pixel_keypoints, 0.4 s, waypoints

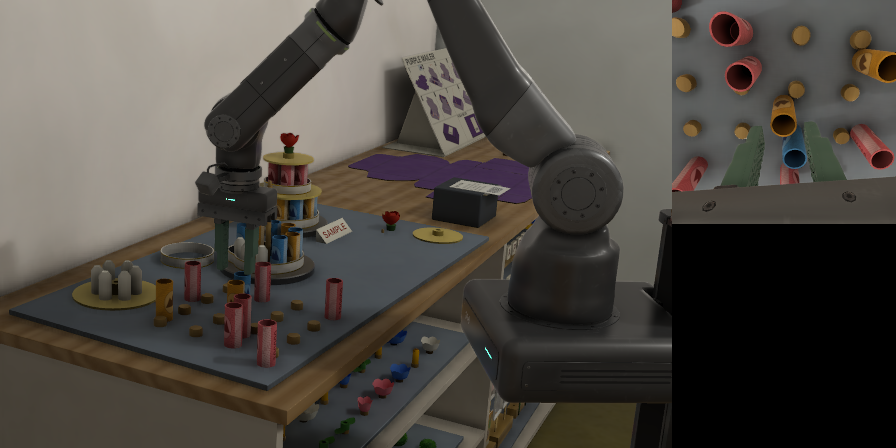R -153 60 1527, -5 96 28, -94 -14 32, 35. Base. Camera 595, 5 -96 -28

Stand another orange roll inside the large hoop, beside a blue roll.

R401471505
